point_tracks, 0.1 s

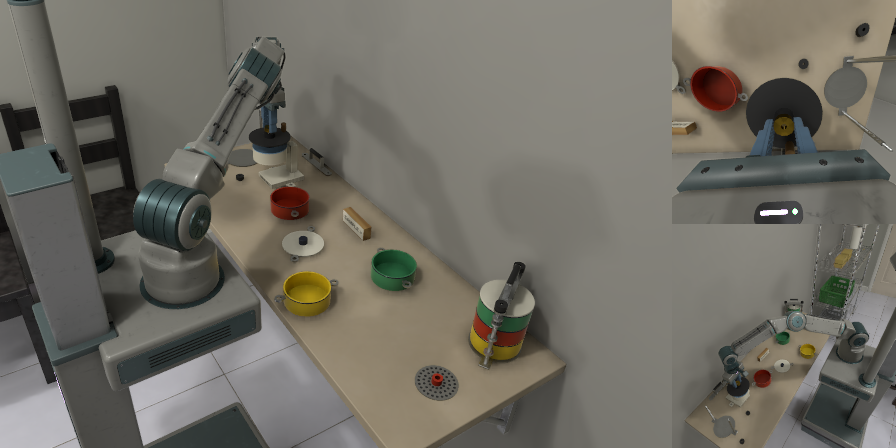R -194 -287 1731, -3 82 57, -58 -48 66, 28. Base. Camera 957, 4 -82 -58
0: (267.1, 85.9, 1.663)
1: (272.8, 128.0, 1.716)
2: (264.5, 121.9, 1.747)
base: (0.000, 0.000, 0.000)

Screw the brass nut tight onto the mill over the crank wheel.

0: (267.3, 85.9, 1.663)
1: (269.4, 127.8, 1.717)
2: (267.9, 122.2, 1.747)
